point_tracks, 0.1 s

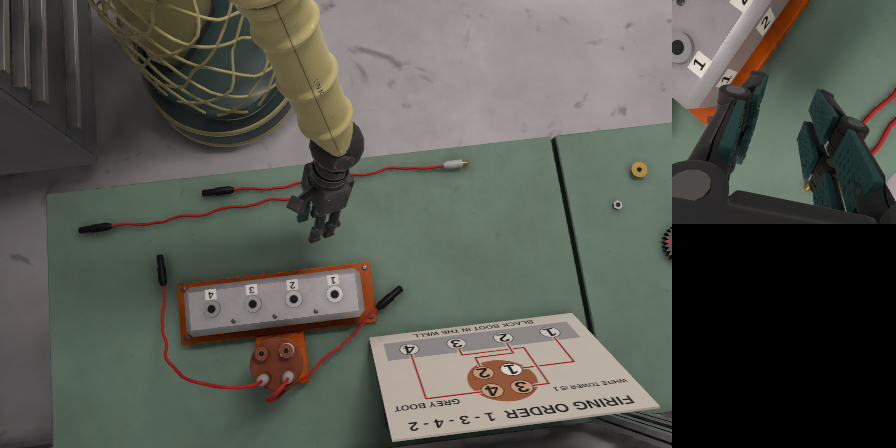R -38 -3 1076, -17 53 83, -47 -79 41, 38. Camera 1175, 0 -18 -98
0: (324.9, 184.5, 0.976)
1: (322.1, 233.3, 1.064)
2: (308.4, 209.5, 1.087)

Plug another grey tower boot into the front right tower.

0: (325.6, 180.1, 0.986)
1: (323.8, 222.6, 1.084)
2: (313.5, 197.0, 1.104)
